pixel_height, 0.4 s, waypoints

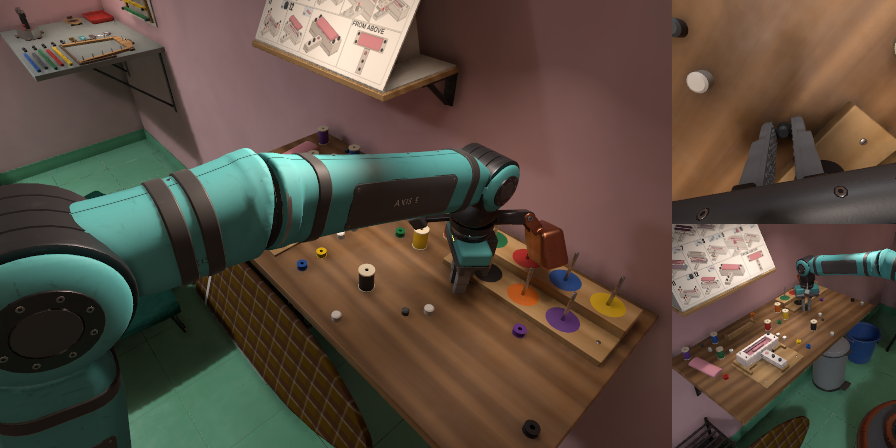R 204 575 532, 0 100 0, 0 0 100, 16. Camera 588, -2 63 78, 100 3 0

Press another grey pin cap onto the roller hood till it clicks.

R456278020501501500484
